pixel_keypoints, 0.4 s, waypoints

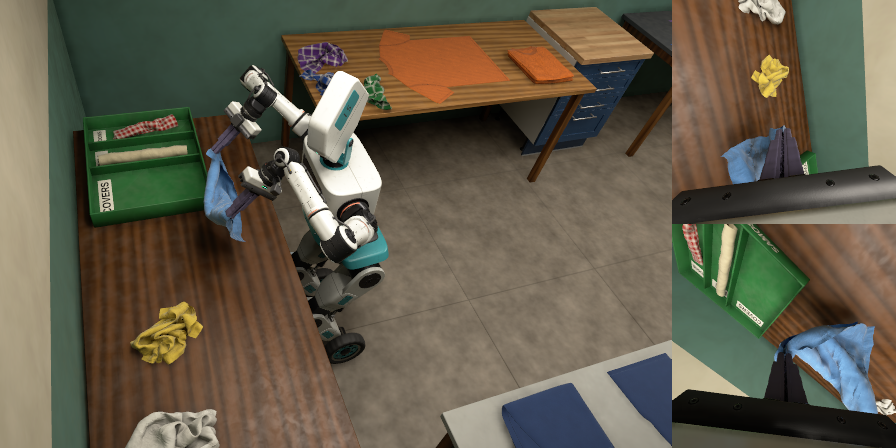R -412 -259 1829, -70 63 34, 64 76 -11, 1. L -326 -35 1648, -70 61 37, -64 -31 -70, 2. Base. Camera 1606, 12 -66 -74

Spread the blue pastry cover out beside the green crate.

R401336477375368472376371473 L424429476393463471396466468
